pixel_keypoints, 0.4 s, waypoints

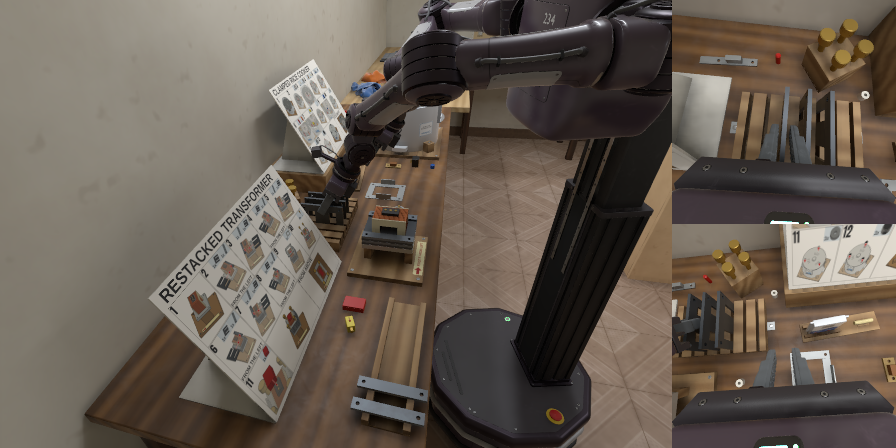R 95 -194 1122, -43 66 62, 26 -56 79, 22. L -33 -45 1026, -43 66 62, 26 -57 78, 15. Base. Camera 629, -6 -82 -57

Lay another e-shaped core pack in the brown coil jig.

R551353500529406500532398500 L506420494488466489485472499 B500500500
